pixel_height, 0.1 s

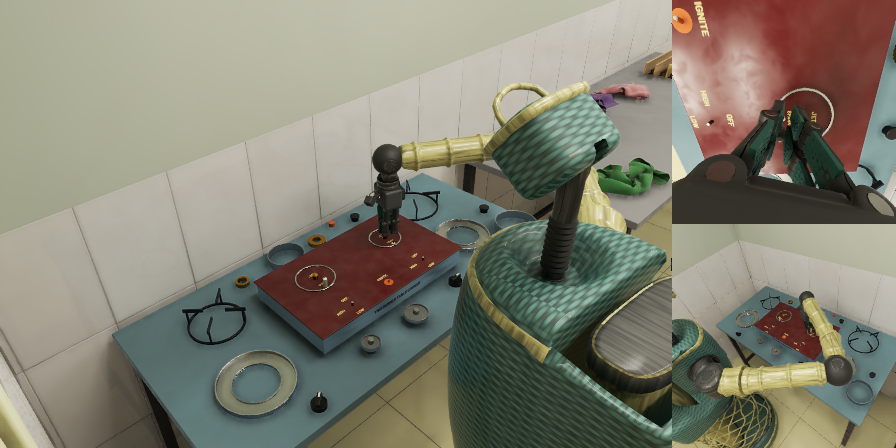R 105 940 1371, 0 100 0, -37 0 93, 11. Base. Camera 1080, -3 56 83, 100 6 0

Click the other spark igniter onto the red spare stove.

R387228136500500500489 B500500500
